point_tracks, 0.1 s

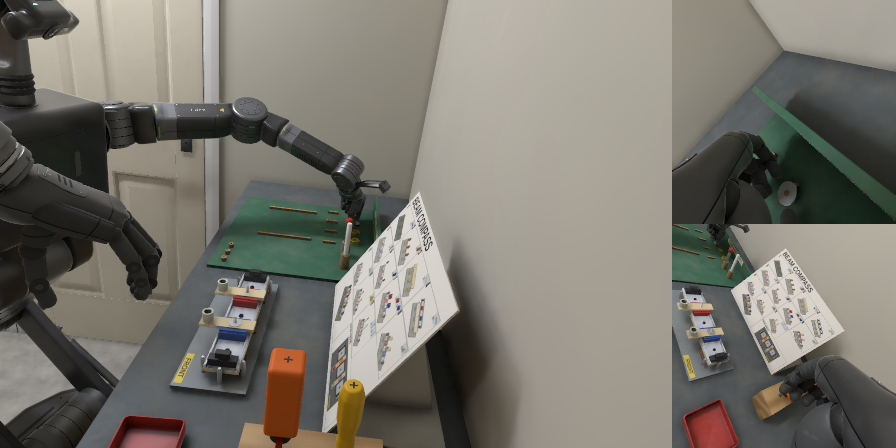R -248 63 460, -11 90 43, 84 -15 52, 64, tips 14 7 124, 21 86 126, 4 87 126, -13 87 122, -27 89 109. L 55 0 1365, -11 90 43, -30 38 -88, 20, tips 17 -22 106, 17 -71 108, 7 -43 74, -10 -40 66, -21 -39 59. Base. Camera 593, 11 -90 -43
0: (75.9, 173.9, 0.408)
1: (43.3, 294.5, 0.438)
2: (136.2, 276.4, 0.482)
3: (0.014, 0.007, 0.124)
4: (0.021, 0.086, 0.126)
5: (0.004, 0.087, 0.126)
6: (-0.013, 0.087, 0.122)
7: (-0.027, 0.089, 0.109)
10: (358.5, 185.9, 1.314)
11: (351.4, 225.4, 1.348)
12: (354.8, 220.4, 1.383)
13: (0.017, -0.022, 0.106)
14: (0.017, -0.071, 0.108)
15: (0.007, -0.043, 0.074)
16: (-0.010, -0.040, 0.066)
17: (-0.021, -0.039, 0.059)
base: (0.000, 0.000, 0.000)

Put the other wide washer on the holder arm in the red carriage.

0: (75.7, 174.0, 0.408)
1: (43.4, 294.6, 0.438)
2: (136.0, 276.4, 0.482)
3: (0.015, 0.007, 0.124)
5: (0.004, 0.087, 0.125)
6: (-0.013, 0.087, 0.121)
10: (358.4, 186.8, 1.315)
11: (351.3, 226.3, 1.349)
12: (354.8, 221.2, 1.384)
13: (0.016, -0.023, 0.106)
14: (0.017, -0.072, 0.108)
15: (0.007, -0.043, 0.075)
